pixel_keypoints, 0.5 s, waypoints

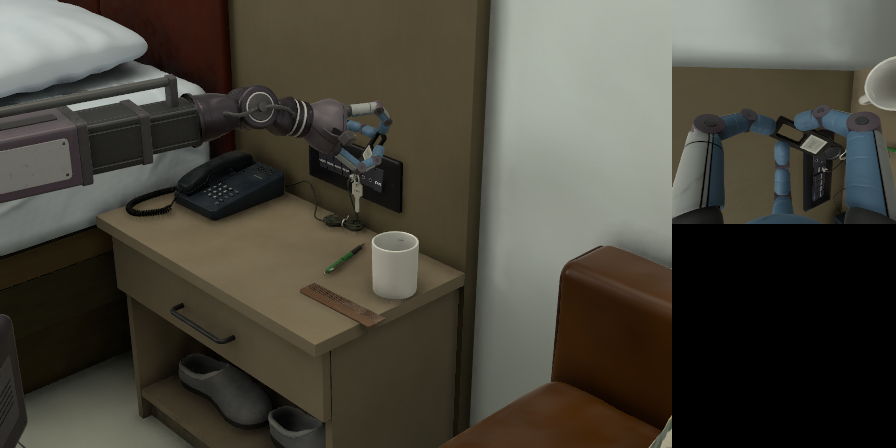R 77 -143 1843, 86 15 49, -46 65 60, 27, tips 0 -19 130, 21 9 131, -20 9 132. Camera 1431, -1 -90 -43

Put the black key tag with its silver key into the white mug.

R512360482578370485571397475t500500501i490498495m510499495
